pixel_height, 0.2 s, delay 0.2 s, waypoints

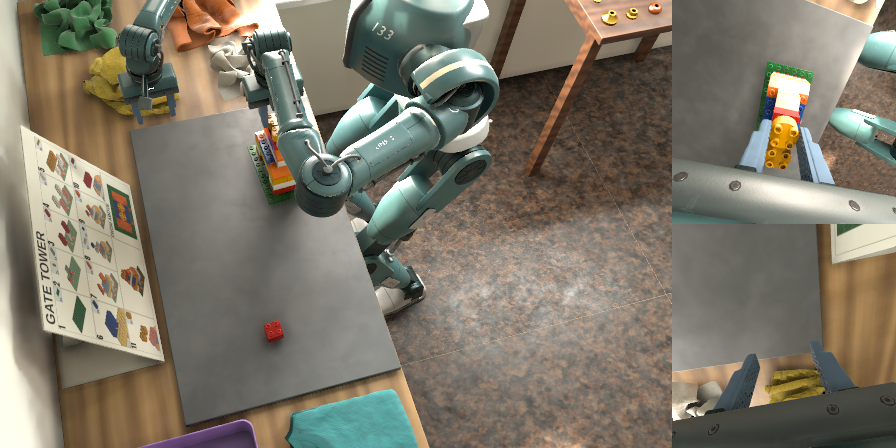R -326 1258 1006, -1 100 0, -94 -1 -35, 60. L -69 1196 954, 0 100 0, 94 0 35, 30. Base. Camera 1373, 4 86 51, 100 -5 0

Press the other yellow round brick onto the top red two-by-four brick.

R155113116501501499500 L274121163501500499470 B499500500
